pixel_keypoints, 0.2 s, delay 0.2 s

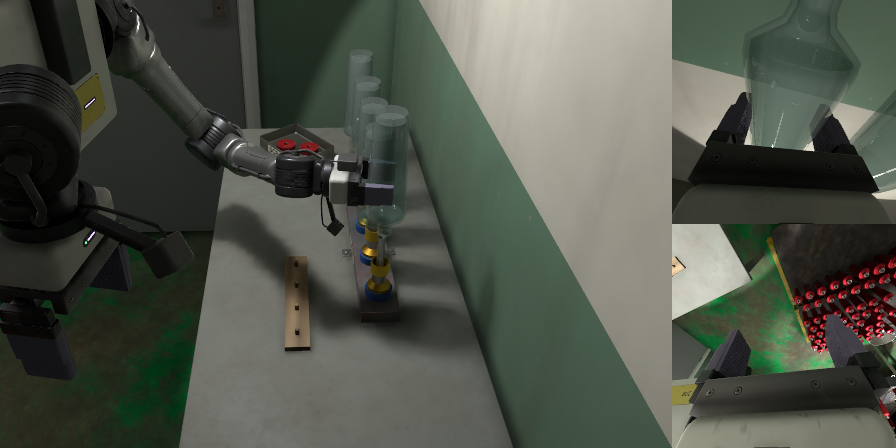R -214 78 527, -2 81 59, -15 58 -80, 94. L 95 -76 1152, 99 8 -8, 11 -58 81, 73. Base. Camera 915, 2 -81 -59

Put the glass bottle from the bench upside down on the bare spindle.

R210458499 L486438508551428504549464512
